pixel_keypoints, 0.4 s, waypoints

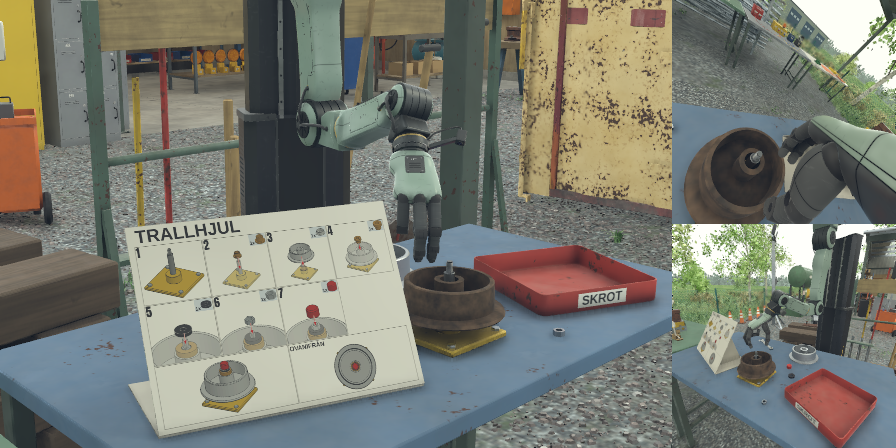R 152 37 1641, -1 96 26, 2 26 -96, 64, tips 19 14 149, 31 97 150, 8 98 150, -13 48 79. Base. Camera 614, 0 -97 -25

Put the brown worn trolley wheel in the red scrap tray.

R612435490596527489624546490t500500500i500500500m500500500r500500499 B500500500
